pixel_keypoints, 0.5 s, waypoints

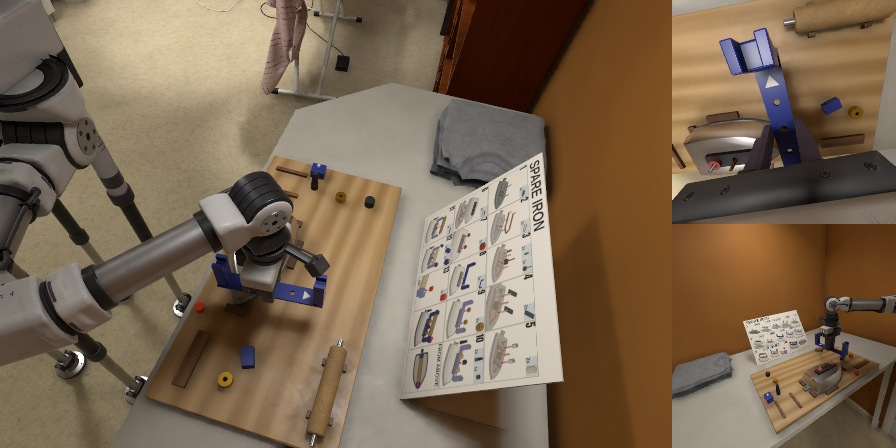R -111 107 692, -7 59 80, -19 78 -60, 30. Base. Camera 752, 7 -59 -80

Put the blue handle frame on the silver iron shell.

R421484524436537512417554532 B500500500
